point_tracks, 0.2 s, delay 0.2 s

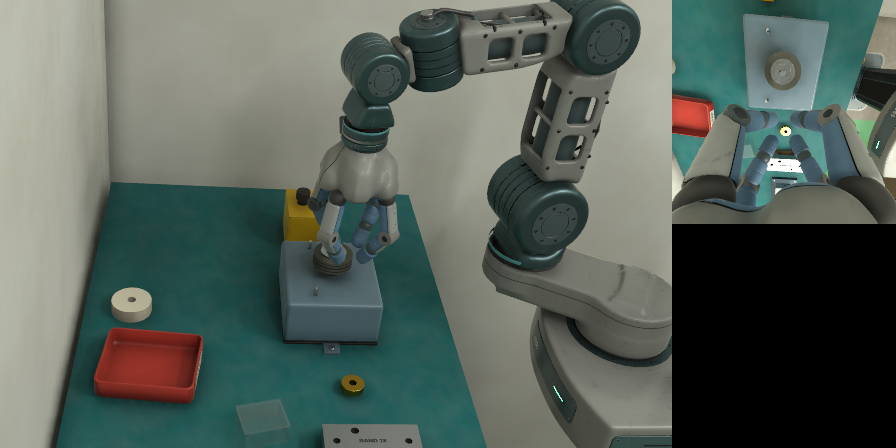R 18 28 1227, -11 83 55, 81 39 -43, 29, tips 0 -24 157, 24 0 157, 0 24 158, -24 0 157. Base. Camera 870, 11 -83 -55
0: (358.9, 167.9, 1.162)
1: (333.3, 236.3, 1.238)
2: (362.7, 250.7, 1.217)
3: (0.000, -0.024, 0.157)
4: (0.024, 0.000, 0.157)
5: (0.000, 0.024, 0.158)
6: (-0.024, 0.000, 0.157)
base: (0.000, 0.000, 0.000)

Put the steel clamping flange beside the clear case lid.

0: (345.3, 153.6, 1.227)
1: (323.6, 218.1, 1.306)
2: (348.0, 233.7, 1.279)
4: (0.025, 0.000, 0.157)
